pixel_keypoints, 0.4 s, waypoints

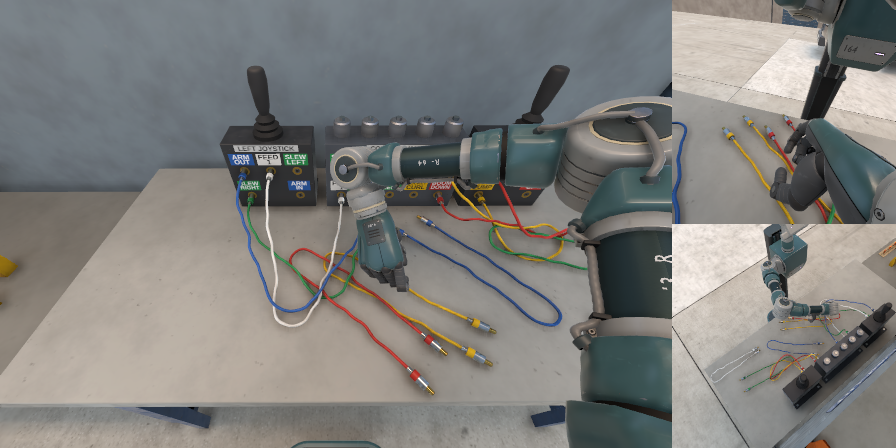R 132 95 502, 48 62 62, -9 74 -67, 12, tips 18 28 107, 18 66 108, 6 43 74, -10 40 66, -22 39 60. Base. Head 0 47. Camera 518, 0 -68 -73

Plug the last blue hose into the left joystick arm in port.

R543577445569637413559663411t500500500i500500500m500500500r500500501l500500500 B500499500 E498499
